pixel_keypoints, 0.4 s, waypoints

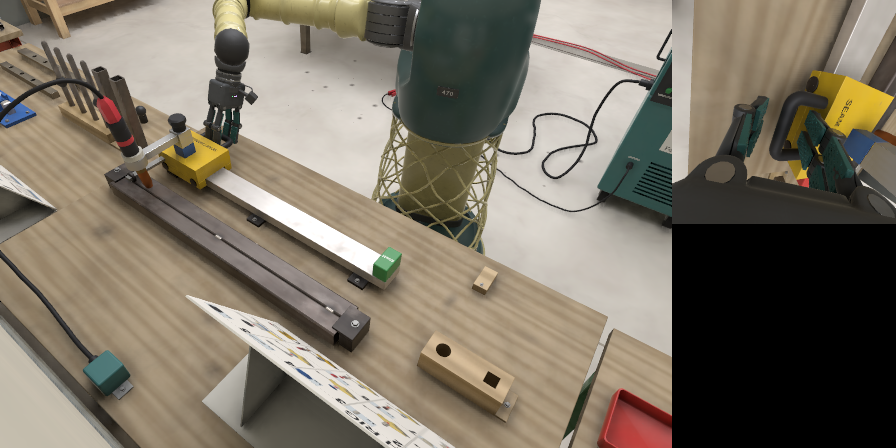R -309 -238 1203, -22 87 44, -54 27 -80, 50. Base. Camera 1611, 1 -70 -71

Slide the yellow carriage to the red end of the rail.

R395260474399328475379330474 B500500500
